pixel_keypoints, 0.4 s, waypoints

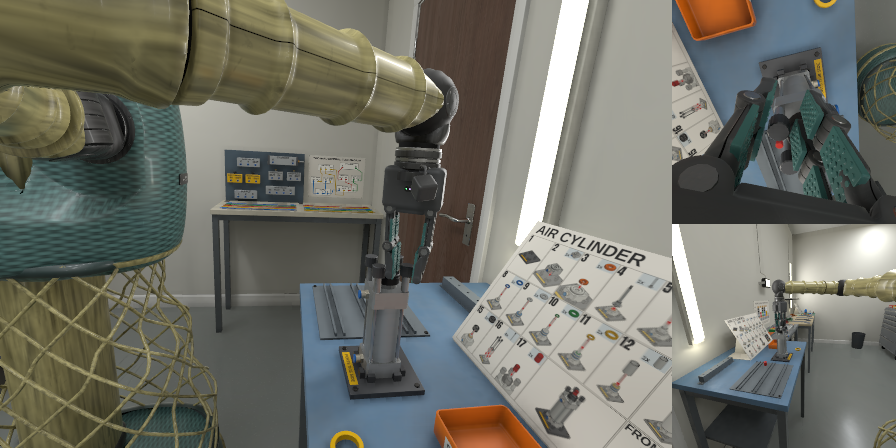R 107 62 467, -5 97 22, -93 -13 36, 26. Base. Camera 376, 6 -97 -22

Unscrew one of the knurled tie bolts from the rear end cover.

R577441499578561504559555496 B500500500
